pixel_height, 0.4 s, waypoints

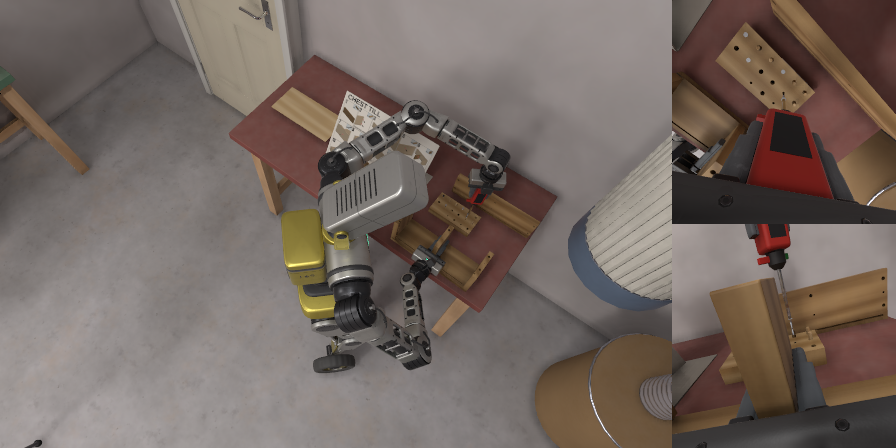R 369 1502 648, 63 0 77, 77 0 -63, 18. L 476 1357 763, 0 100 0, 99 0 -14, 42. Base. Camera 1580, -2 90 43, 100 2 0

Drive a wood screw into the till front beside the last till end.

R442240080500499499482 L478193224500499500490 B500500500
